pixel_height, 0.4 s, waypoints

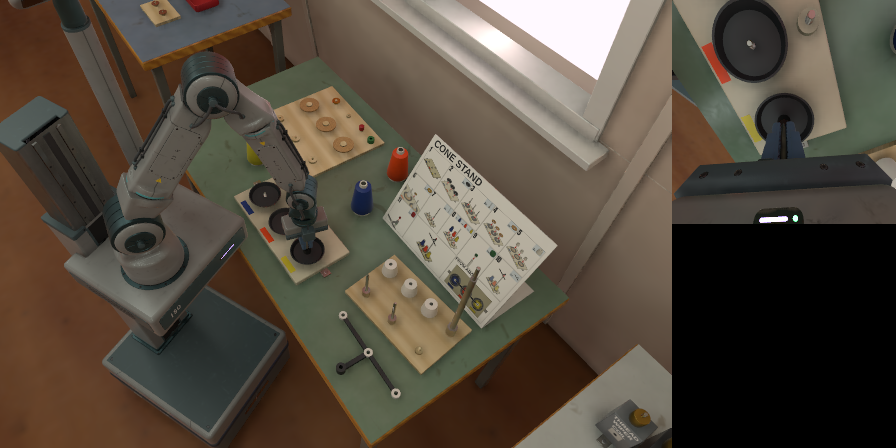R -82 1169 760, 0 100 0, 95 0 31, 8. Base. Camera 1236, 0 82 58, 100 0 0

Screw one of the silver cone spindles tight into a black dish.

R305243065501596501492 B500500500
